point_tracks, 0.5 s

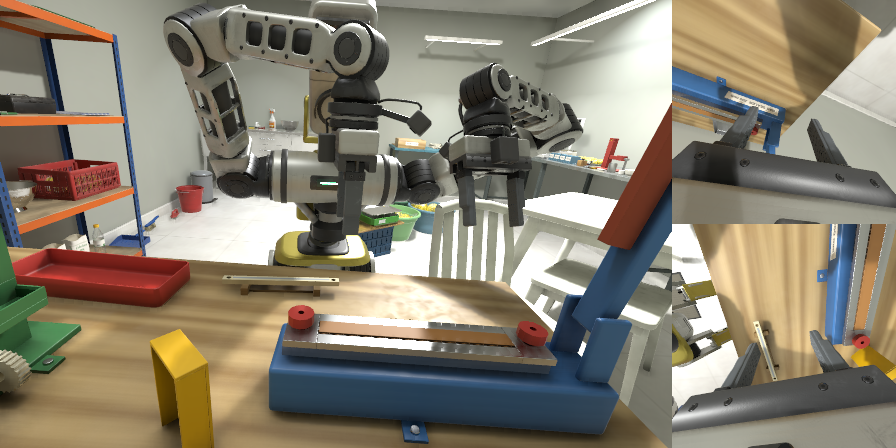R 15 -10 456, -6 95 31, 9 32 -94, 70. L 241 -8 490, 1 99 -11, 98 1 19, 70. Base. Camera 295, 7 -95 -32
0: (352.3, 128.3, 0.418)
1: (342.2, 207.2, 0.498)
2: (350.2, 226.2, 0.413)
10: (487.1, 141.7, 0.502)
11: (517.7, 217.8, 0.498)
12: (465.7, 217.2, 0.481)
base: (0.000, 0.000, 0.000)

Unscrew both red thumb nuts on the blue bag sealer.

0: (352.5, 128.0, 0.417)
1: (342.5, 207.0, 0.498)
2: (350.4, 226.1, 0.413)
10: (487.3, 141.5, 0.502)
11: (517.9, 217.6, 0.498)
12: (465.8, 217.0, 0.481)
base: (0.085, -0.007, -0.148)
